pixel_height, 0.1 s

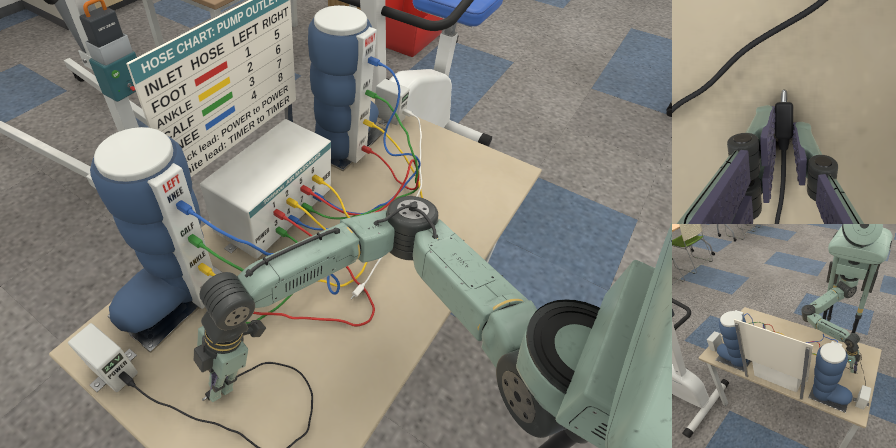R -212 889 359, -20 97 -17, -64 0 77, 13. Base. Camera 913, 1 76 65, 100 -2 0

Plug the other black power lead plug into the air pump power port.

R218383028500500500493
